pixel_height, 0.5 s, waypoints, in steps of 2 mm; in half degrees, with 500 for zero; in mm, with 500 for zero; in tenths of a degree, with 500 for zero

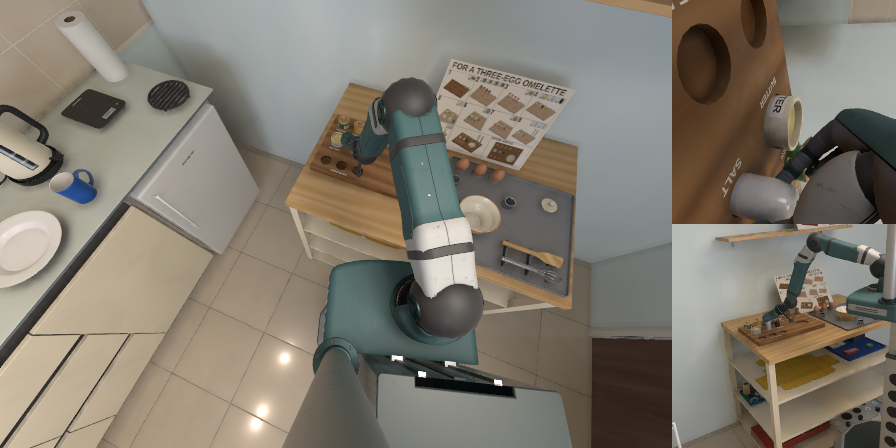R 85 809 697, 42 71 57, -80 0 59, 20, tips 15 21 124, 15 69 125, 7 45 63. Base. Camera 1727, 0 92 39, 100 0 0

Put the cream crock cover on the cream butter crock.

R359136478500502501509t500494500i500508500m499499510 B500500500
